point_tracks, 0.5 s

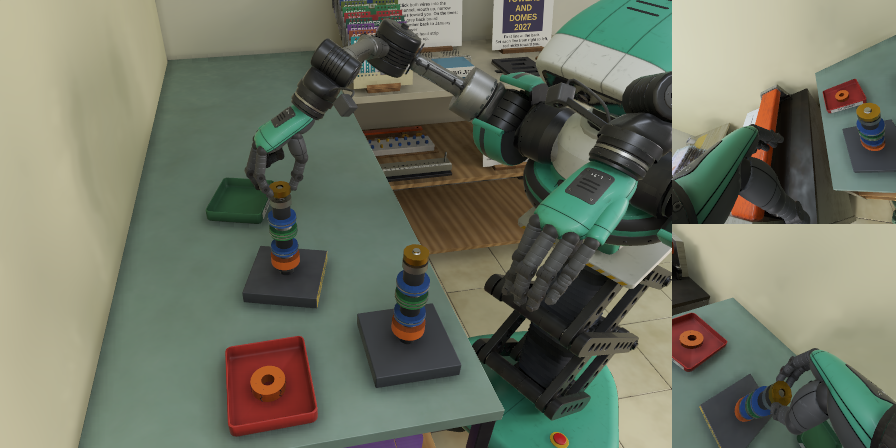R -95 -66 881, 0 81 58, -95 18 -25, 27, tips 15 27 124, 24 69 125, 6 70 125, -10 43 56, -22 42 51. L 251 53 616, 1 81 59, 80 -36 48, 96, tips 15 12 123, 21 -106 124, 4 -106 125, -13 -107 122, -28 -104 102. Base. Camera 691, -1 -80 -59
0: (275.3, 119.7, 0.811)
1: (293.3, 182.4, 0.887)
2: (266.3, 186.9, 0.875)
3: (0.015, 0.027, 0.124)
4: (0.024, 0.069, 0.125)
5: (0.006, 0.070, 0.125)
6: (-0.010, 0.043, 0.056)
7: (-0.022, 0.042, 0.051)
10: (570.2, 182.3, 0.545)
11: (571.8, 248.9, 0.644)
12: (513.1, 287.7, 0.589)
13: (0.015, 0.012, 0.123)
14: (0.021, -0.106, 0.124)
15: (0.004, -0.106, 0.125)
16: (-0.013, -0.107, 0.122)
17: (-0.028, -0.104, 0.102)
base: (0.000, 0.000, 0.000)

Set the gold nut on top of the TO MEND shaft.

0: (274.9, 120.8, 0.811)
1: (287.8, 188.1, 0.875)
2: (272.9, 182.8, 0.889)
3: (0.019, 0.061, 0.110)
4: (0.021, 0.050, 0.119)
5: (0.006, 0.053, 0.118)
6: (-0.010, 0.042, 0.056)
7: (-0.021, 0.042, 0.051)
10: (569.9, 182.3, 0.545)
11: (571.6, 248.9, 0.644)
12: (512.8, 287.7, 0.589)
